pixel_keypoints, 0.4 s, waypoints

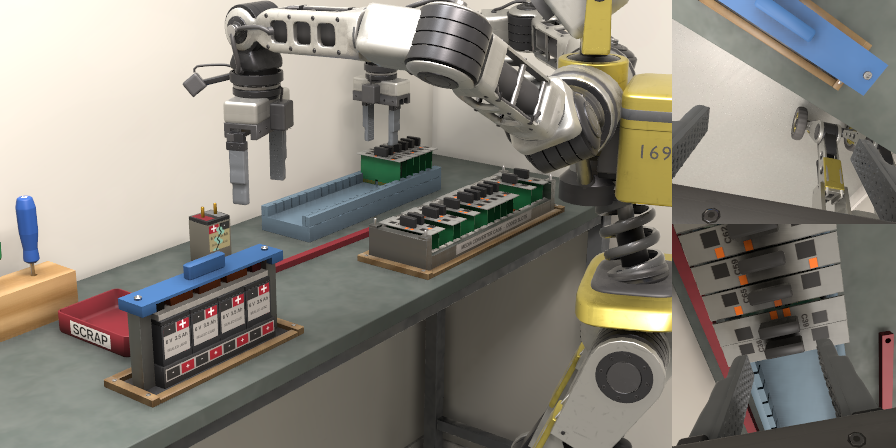R 92 -177 2277, 1 95 32, 78 19 -60, 50. L -102 -55 1501, 1 95 32, 35 -30 89, 110. Base. Camera 687, -1 -95 -32

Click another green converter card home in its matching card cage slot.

R544300503
